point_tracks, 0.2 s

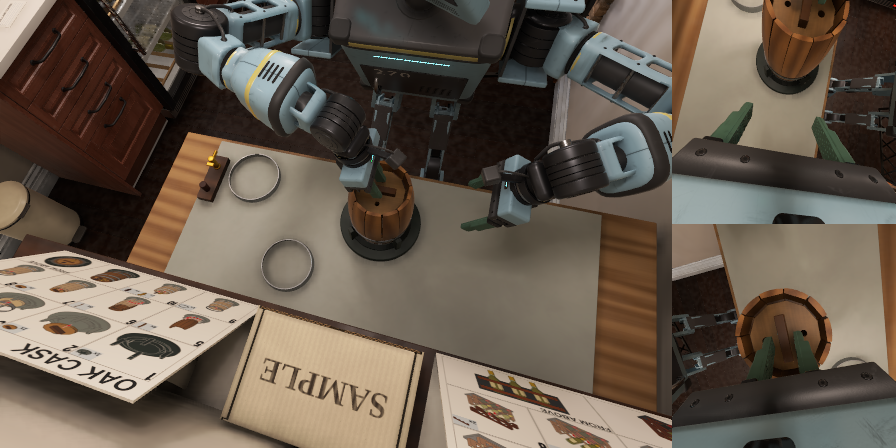R 87 -80 764, 40 39 83, -26 91 -31, 28. L 269 -38 724, -38 19 91, 27 -91 31, 84. Base. Camera 929, -11 -35 -93
0: (356.4, 152.6, 0.665)
1: (379.5, 174.4, 0.772)
2: (374.3, 194.7, 0.757)
10: (522.9, 186.6, 0.615)
11: (475.7, 180.7, 0.740)
12: (467.4, 227.8, 0.708)
base: (0.000, 0.000, 0.000)

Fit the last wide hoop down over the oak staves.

0: (350.3, 143.3, 0.643)
1: (373.3, 169.5, 0.748)
2: (369.3, 185.9, 0.736)
10: (523.2, 186.4, 0.615)
11: (476.0, 180.5, 0.739)
12: (467.6, 227.7, 0.708)
